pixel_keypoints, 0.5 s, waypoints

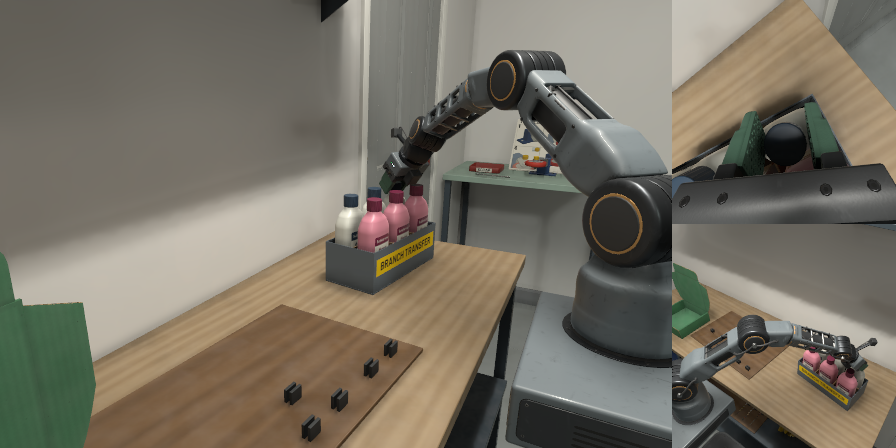R 150 -104 1264, -36 58 74, 84 -15 52, 39. Base. Camera 456, 0 -96 -28

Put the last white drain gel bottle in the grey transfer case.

R577393501552440509558439492 B500500500
